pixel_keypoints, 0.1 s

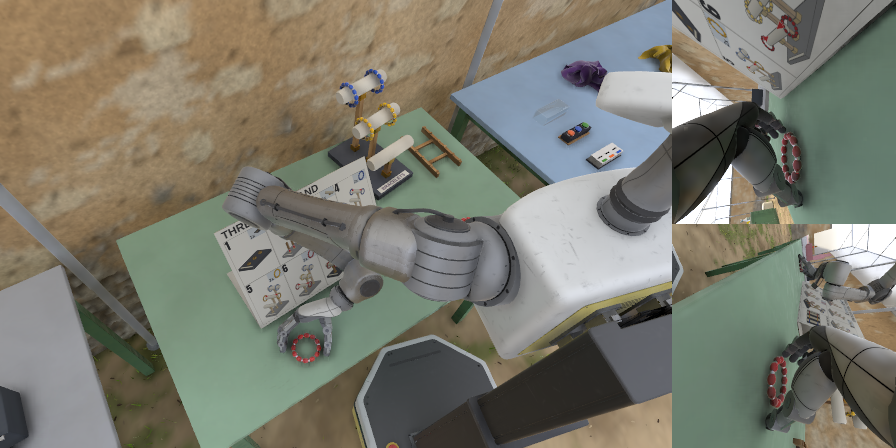R 412 9 1249, -40 -11 91, -88 30 -36, 91, tips 10 -2 133, 24 105 135, 6 105 135, -11 105 132. L -76 306 1026, -17 96 20, 98 17 5, 92, tips 10 3 134, 24 -105 135, 6 -105 135, -11 -105 132. Base. Camera 1038, 4 -56 -83

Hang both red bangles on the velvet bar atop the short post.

R663510501648495502618512499t500499501i501500500m500500500r500500500 L477614501489685501448676501t500500500i501500500m500500500r500500500 B500500500
